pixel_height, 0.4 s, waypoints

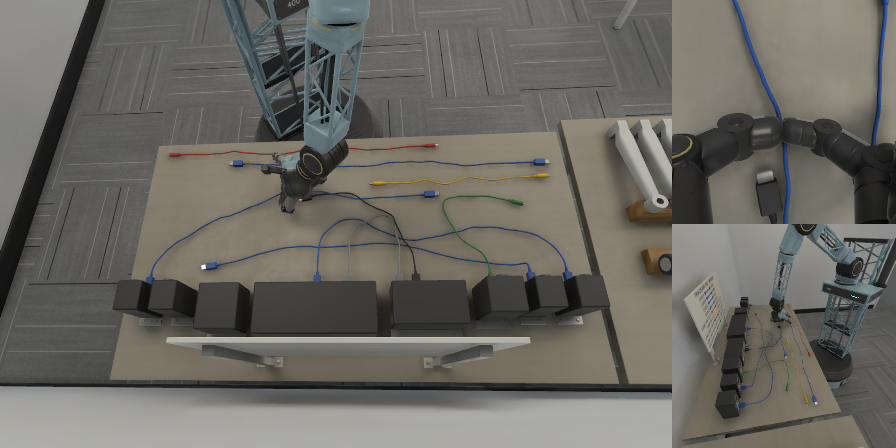R -216 952 492, -50 86 12, 4 -11 99, 0, tips 0 -12 158, 30 106 172, 0 6 161, -30 99 175. Base. Camera 976, -7 92 38, 100 7 0

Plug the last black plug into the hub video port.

R281191049500500500501t500507496i500501499m500487492r500495502 B500500500
